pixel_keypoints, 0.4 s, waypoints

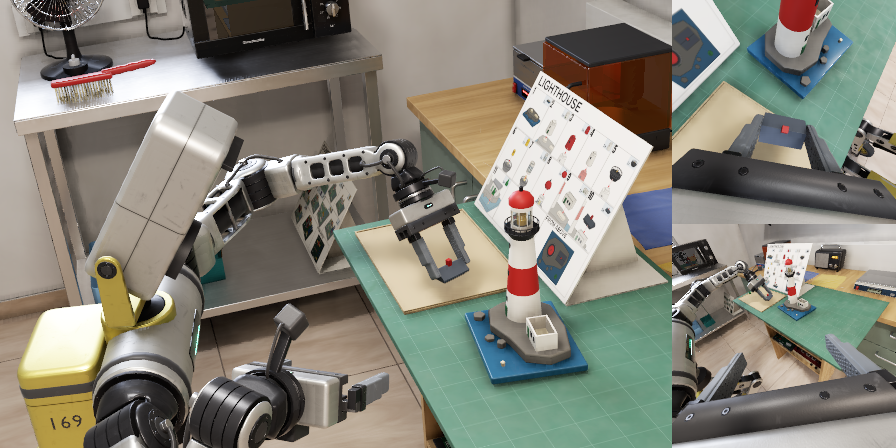R -6 169 1093, 44 -4 90, 90 6 -43, 110. L 195 71 1704, 43 90 -7, -80 35 -49, 57. Base. Camera 927, -10 -88 -46

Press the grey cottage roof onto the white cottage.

R441758500 L545506417581609425597579435 B500500500
